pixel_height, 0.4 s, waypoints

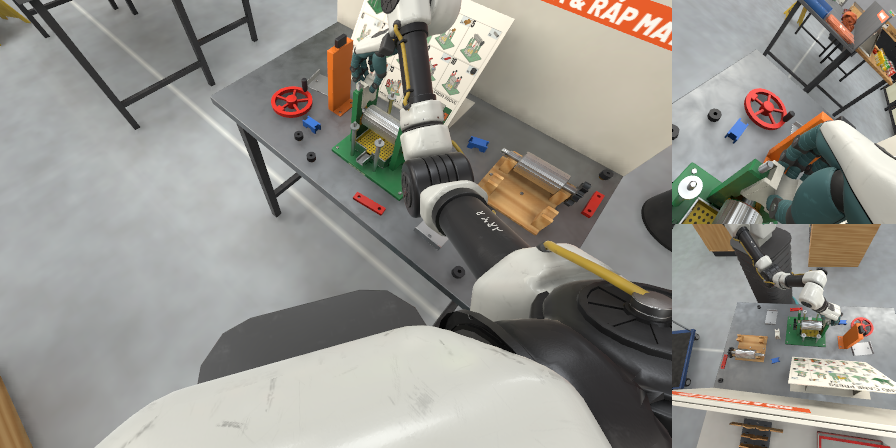R 77 457 617, -2 100 2, -76 -2 64, 21, tips 15 30 124, 21 66 125, 4 66 125, -13 65 121, -27 64 109. Base. Camera 637, 1 89 46, 100 -1 0

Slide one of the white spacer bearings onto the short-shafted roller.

R365094152500500500485t499520493i499487496m500494498r500496499l500501500 B500500500
